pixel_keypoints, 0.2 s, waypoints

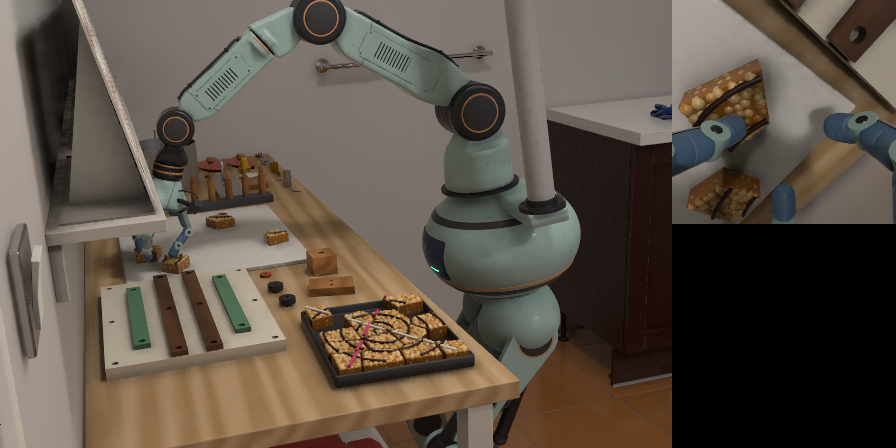R -364 52 1716, -21 96 20, -89 -10 -44, 61, tips 0 -37 146, 34 19 147, -34 19 147. Base. Camera 1418, -6 -96 -28

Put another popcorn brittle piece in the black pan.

R331447500344534502302531501t500496501i500500500m500500500 B500500500
